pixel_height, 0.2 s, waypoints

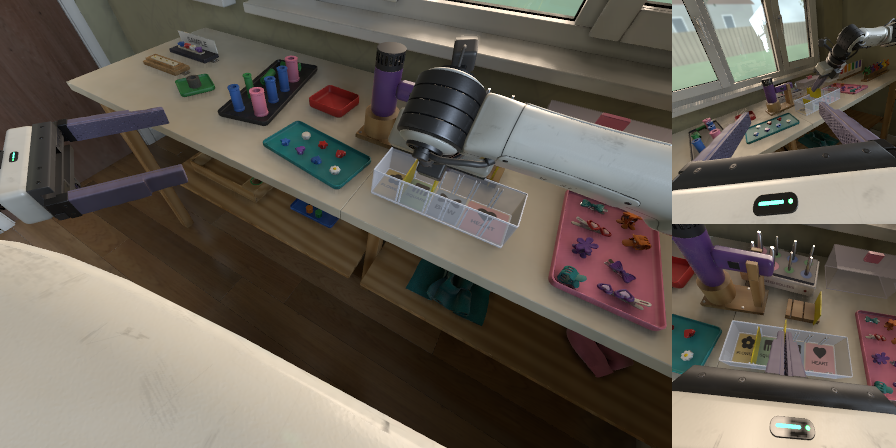R 191 325 394, 37 71 60, 85 0 -53, 2. L -237 243 336, 88 7 48, 47 6 -88, 128. Base. Head 25 52. Camera 423, 0 78 62, 100 0 0

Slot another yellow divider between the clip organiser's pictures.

R444164093500500500498 B500500500
